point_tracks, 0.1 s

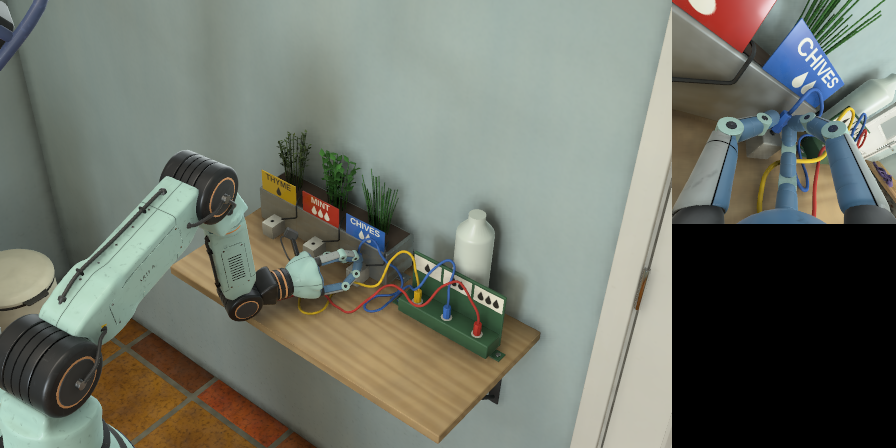R 39 75 1912, 90 -26 36, 43 36 -83, 8, tips 0 -15 147, 7 9 144, -2 9 142. Base. Camera 1290, 0 -79 -62
0: (300.3, 276.4, 1.869)
1: (351.1, 257.4, 1.924)
2: (357.1, 262.6, 1.901)
3: (0.000, -0.015, 0.147)
4: (0.007, 0.009, 0.144)
5: (-0.002, 0.009, 0.142)
base: (0.000, 0.000, 0.000)

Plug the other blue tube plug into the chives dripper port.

0: (300.6, 282.3, 1.875)
1: (346.8, 260.4, 1.947)
2: (361.8, 273.2, 1.891)
3: (0.000, 0.026, 0.113)
4: (-0.031, -0.018, 0.096)
5: (0.029, -0.017, 0.101)
